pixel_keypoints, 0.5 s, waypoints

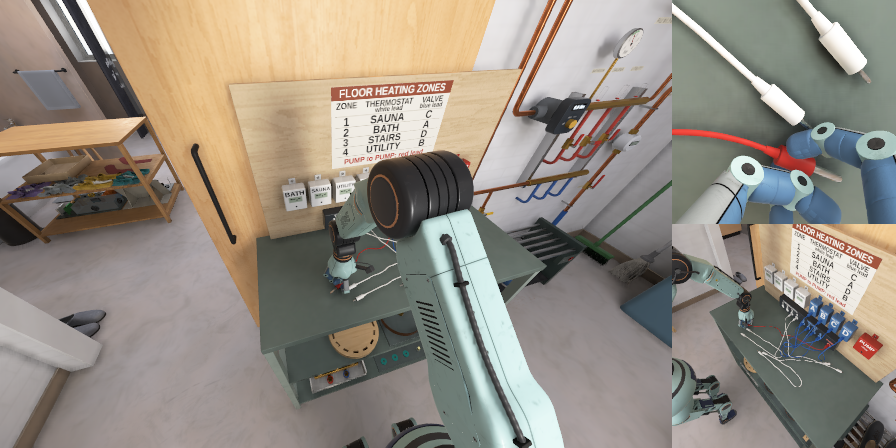R 17 213 787, -2 77 64, -71 43 -55, 20, tips 0 27 100, 13 4 134, -13 4 134. Base. Camera 685, 0 -75 -66

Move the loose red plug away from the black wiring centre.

R505555500510581508498597492t500500501i515512508m487511506 B500500500
